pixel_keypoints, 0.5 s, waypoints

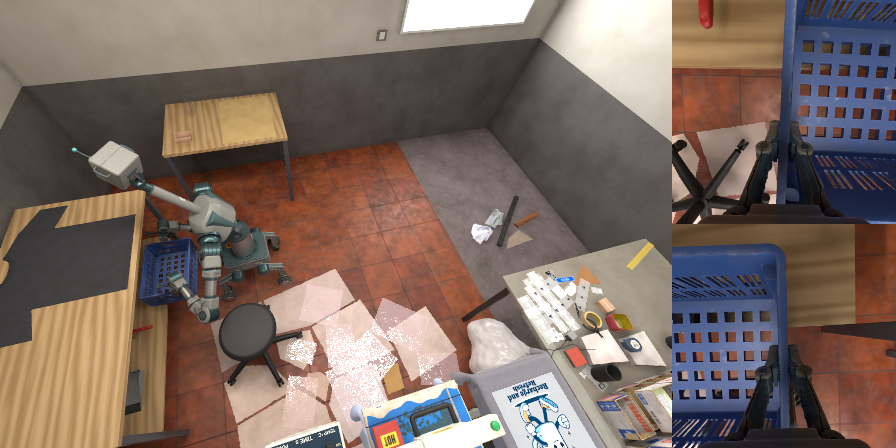R -1216 138 2077, -39 58 72, -24 -82 52, 10. L -1032 447 1897, -36 58 73, -24 -81 53, 10. Base. Camera 2041, 5 -55 -84

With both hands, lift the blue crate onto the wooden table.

R328514499329528501329527496 L340589499341600496341601502 B379510500
